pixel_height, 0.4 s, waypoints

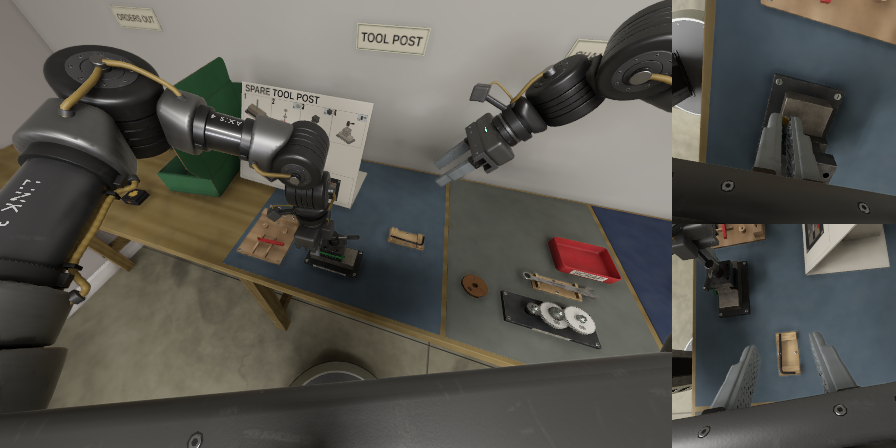R 234 314 399, -56 82 13, 22 0 98, 50. L -50 494 313, 0 100 0, 30 0 96, 7. Base. Head -4 51. Camera 558, 0 78 62, 100 0 0

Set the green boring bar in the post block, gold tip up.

R441170243 L317247064500499500515 B500500500 E500500
